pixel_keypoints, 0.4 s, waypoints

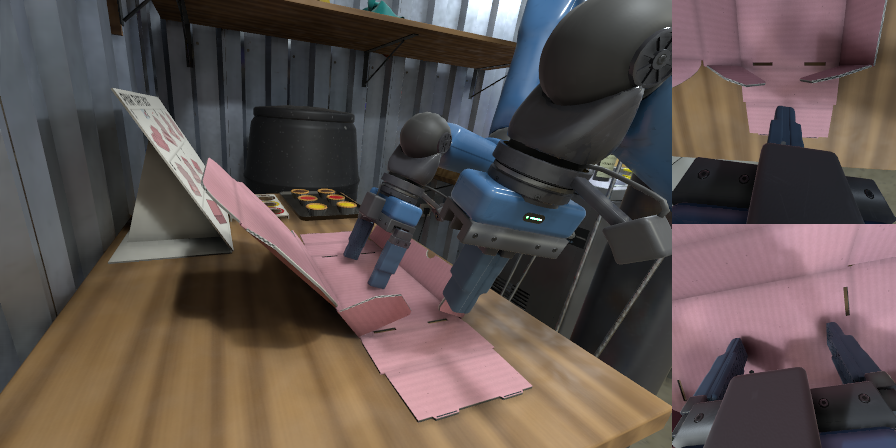R 48 68 520, -40 90 18, -34 -33 88, 93. L 127 73 319, -25 84 48, 96 16 21, 0. Base. Camera 1068, 7 -94 -32

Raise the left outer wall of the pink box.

R557474506543598511514546514 L706581334680772288651767304 B500500500
